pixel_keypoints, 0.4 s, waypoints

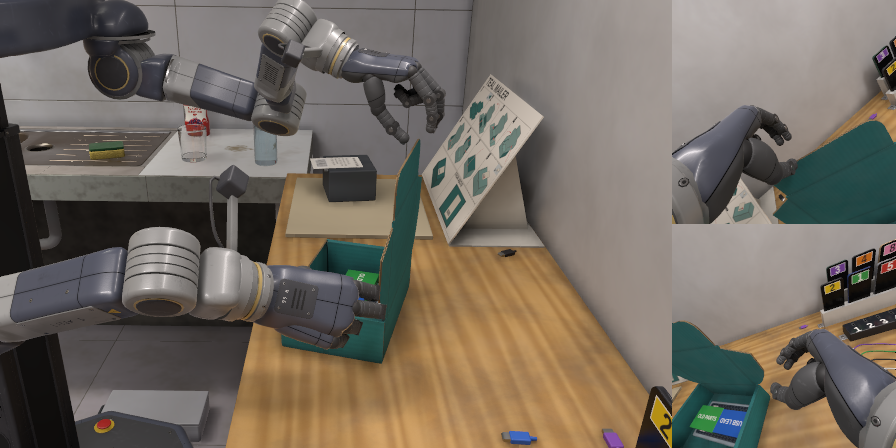R 14 87 729, 33 19 93, 92 15 -35, 28, tips 15 25 124, 23 69 125, 7 68 125, -10 40 66, -21 39 59. L 115 -136 889, 44 86 24, -86 32 40, 28, tips 15 -25 124, 23 -68 125, 6 -69 125, -10 -40 66, -22 -39 60. Base. Camera 1335, 1 -92 -40

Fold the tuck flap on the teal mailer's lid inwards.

R487632532518589522558607513t500500500i500500500m500500500r500500500l500500500 L543241501565366500593348502t500500500i501500501m500500501r500500500l500500500 B500500500
